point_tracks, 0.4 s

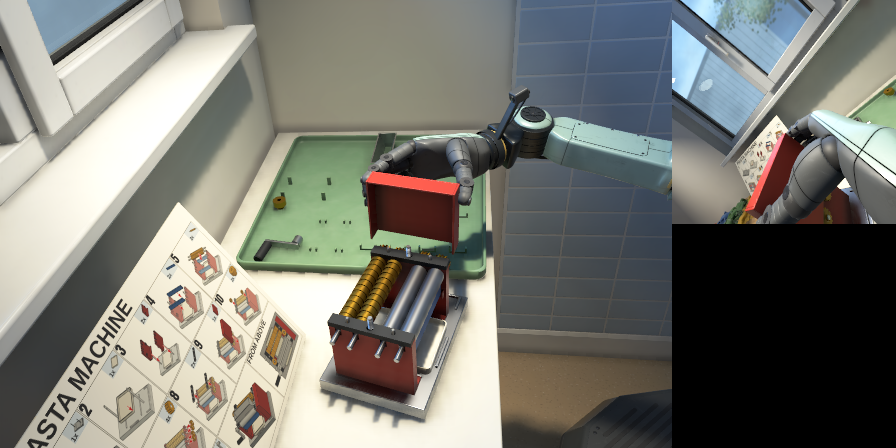R 117 -51 885, -39 60 -70, -91 -16 38, 115, tips 18 -16 146, 27 131 146, 5 130 147, -16 130 144. Base. Camera 720, -11 -80 -59
0: (437.4, 146.3, 0.969)
1: (460.5, 194.7, 0.860)
2: (371.7, 181.7, 0.911)
3: (0.018, -0.016, 0.146)
4: (0.027, 0.131, 0.146)
5: (0.005, 0.130, 0.147)
6: (-0.016, 0.130, 0.144)
base: (0.000, 0.000, 0.000)

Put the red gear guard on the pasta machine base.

0: (437.9, 155.0, 0.979)
1: (459.5, 203.5, 0.870)
2: (374.0, 190.6, 0.920)
3: (0.018, 0.018, 0.150)
4: (0.027, 0.108, 0.152)
5: (0.006, 0.119, 0.148)
6: (-0.015, 0.122, 0.146)
